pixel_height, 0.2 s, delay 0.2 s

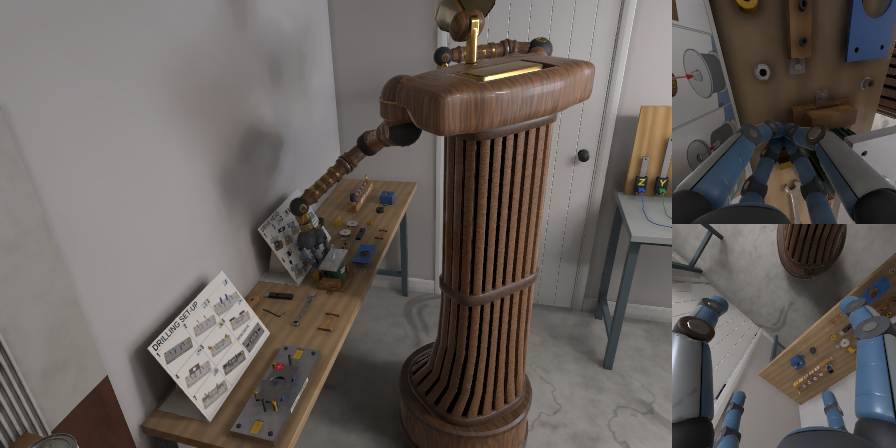R 435 664 2240, 0 100 0, -94 0 33, 195, tips 0 -110 179, 109 0 179, 0 109 179, -109 0 179. L -165 1148 1845, 22 97 -8, 91 -18 38, 1, tips 0 10 180, 12 0 181, 0 -11 181, -11 0 181. Base. Camera 1195, -4 46 89, 100 8 0

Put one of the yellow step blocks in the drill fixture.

R441119531500500500500 L319270020501500501499t500494496i492500495m501508495r509500496 B500500500
